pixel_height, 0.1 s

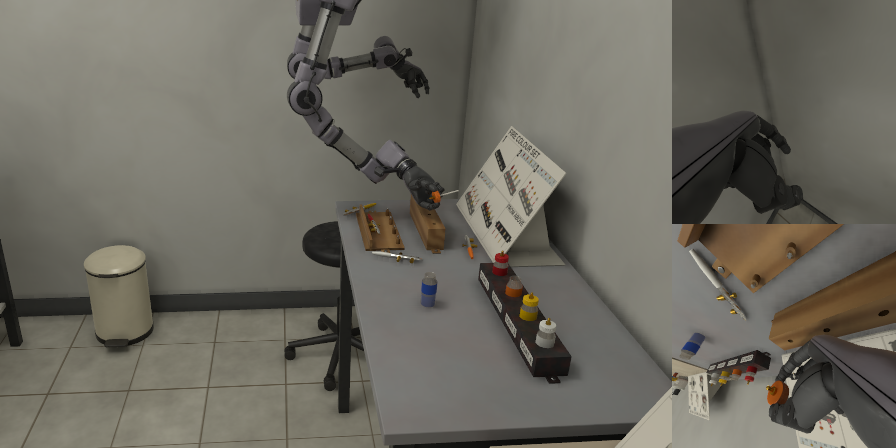R 283 677 1664, 41 -23 -88, 40 92 -5, 15, tips 14 25 124, 22 64 126, 5 45 63, -12 43 56, -28 40 51. L 327 573 2438, 39 88 -26, -56 0 -83, 28, tips 15 -17 125, 23 -76 126, 5 -43 74, -11 -40 66, -27 -38 59. Base. Camera 826, 1 42 91, 100 -1 0

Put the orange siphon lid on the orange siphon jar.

R437194155488490512486t503517496i498482494m500500500r500500500l500500500 L420092253500500500499t500500500i500500500m500500499r500500500l500500500 B500500500
